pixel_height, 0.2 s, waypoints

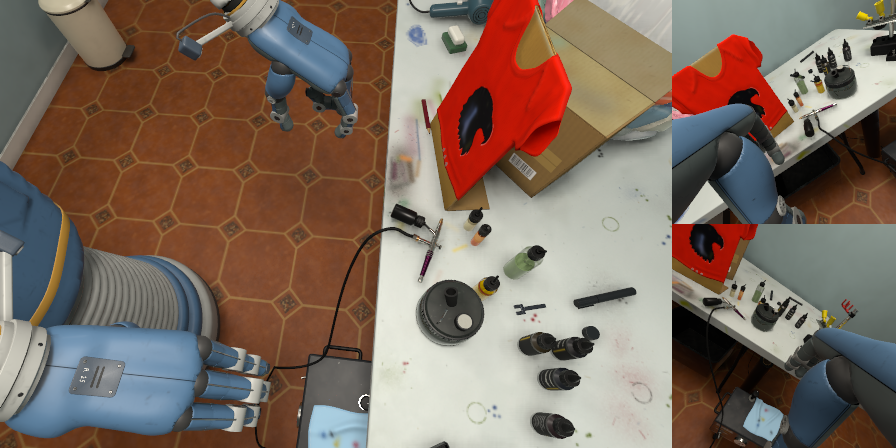R -224 569 33, 0 100 0, 99 0 -12, 154, tips 26 -17 196, 37 167 199, 7 168 200, -22 168 194. L -58 576 479, -3 100 -3, -98 -2 18, 57, tips 27 -14 198, 27 -124 198, 11 -70 120, -19 -65 106. Camera 748, -3 91 42, 100 3 0

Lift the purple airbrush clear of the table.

R195367179501500500500 L335150156496504498486t500490500i504511483m500500500r500500500
